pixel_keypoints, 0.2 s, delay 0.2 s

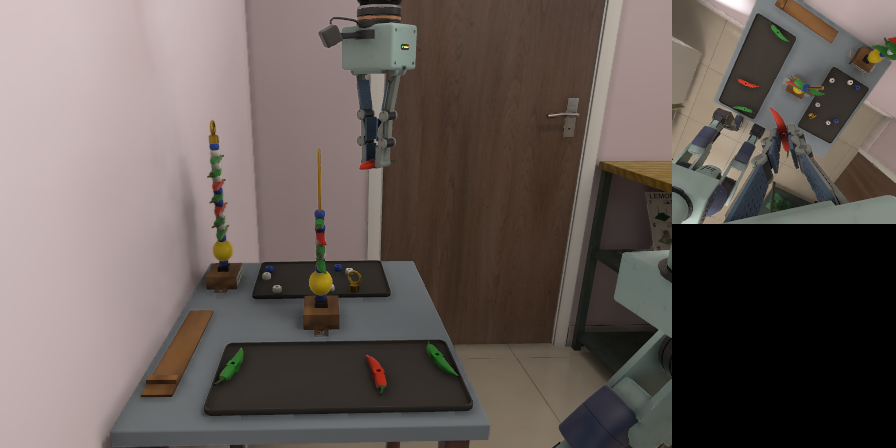R 62 -111 728, 0 95 31, -72 -21 66, 14. Camera 1170, 0 -95 -30

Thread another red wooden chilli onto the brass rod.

R522237488530361495512360482
